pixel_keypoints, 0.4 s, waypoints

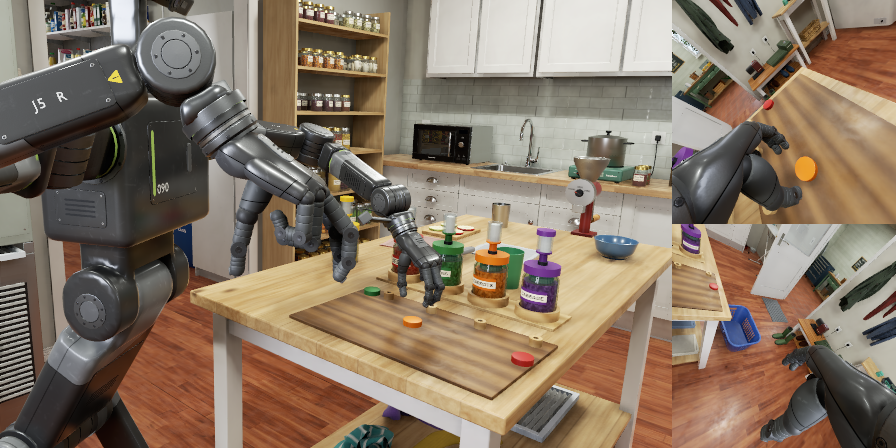R -49 42 567, -3 98 22, 100 3 1, 91, tips 15 -6 124, 24 100 125, 6 100 125, -10 41 66, -21 39 60. L 176 158 1208, -3 98 22, -66 -18 73, 56, tips 15 -11 125, 24 -82 125, 7 -82 125, -10 -40 66, -21 -39 60. Base. Camera 480, 3 -98 -21

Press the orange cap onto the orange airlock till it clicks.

R454386501397557501507562500t499499500i500500500m501500500r500500500l500500500 L580539495565611493589625497t500500500i500500500m500501500r500500500l501500499 B500500500
